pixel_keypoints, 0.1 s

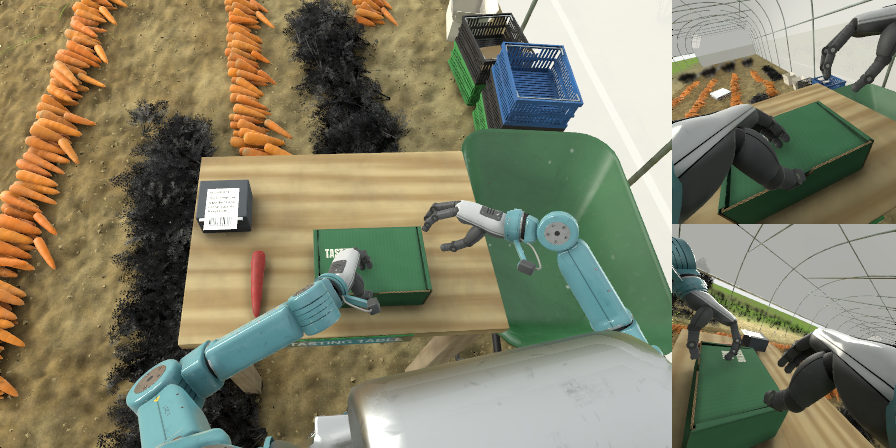R 211 25 873, -60 43 67, -65 -75 -11, 42, tips 15 18 124, 21 75 125, 4 75 125. L 65 114 879, 47 38 79, 5 89 -46, 47, tips 15 -16 124, 21 -77 125, 4 -77 125. Base. Camera 929, 4 -50 -86

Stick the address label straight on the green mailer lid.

R648477499608531499591501500t500500500i500500500m500500501 L482549477513590489512549478t500496500i500505500m500505500 B500500500
